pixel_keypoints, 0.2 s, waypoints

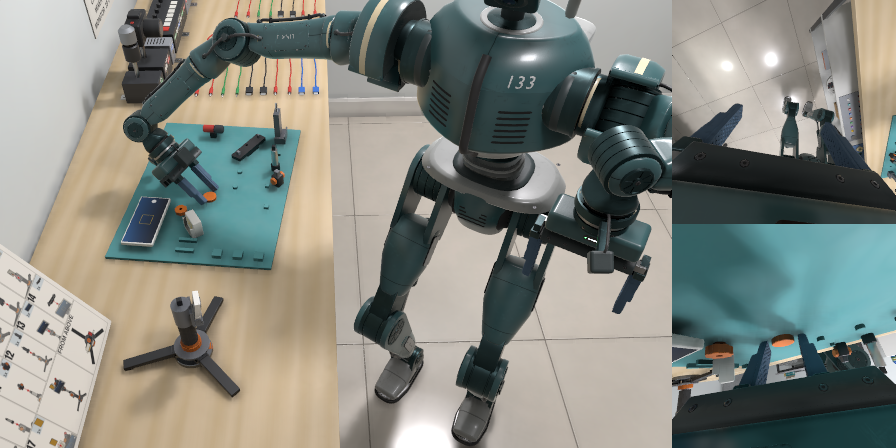R -299 -73 1477, 65 70 29, 42 -65 63, 39. L 313 78 838, 0 70 71, -85 -38 37, 110. Base. Camera 1025, 0 -70 -71

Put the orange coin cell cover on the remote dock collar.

R334396500363466498379439501 L761491500
